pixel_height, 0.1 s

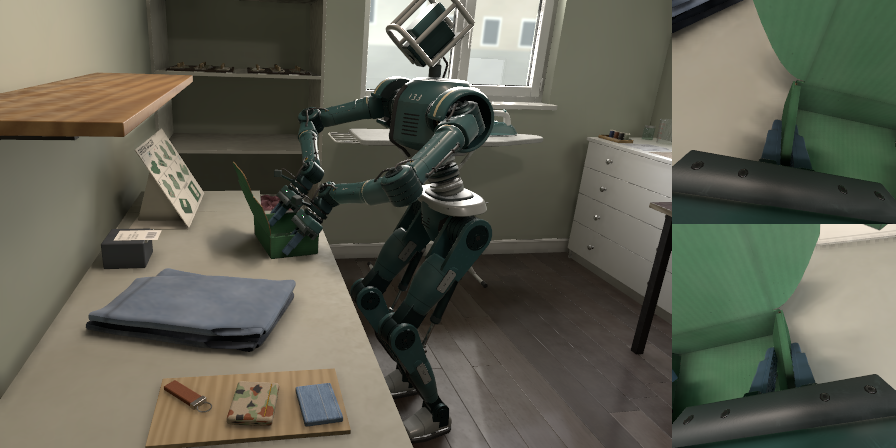R -192 553 1597, -63 74 -24, -36 0 93, 21. L -124 574 1405, -61 76 -24, -36 1 93, 9. Base. Camera 600, 1 33 94, 100 -4 0

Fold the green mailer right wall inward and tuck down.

R269220043502501502492 L285253011498501504495 B500500500
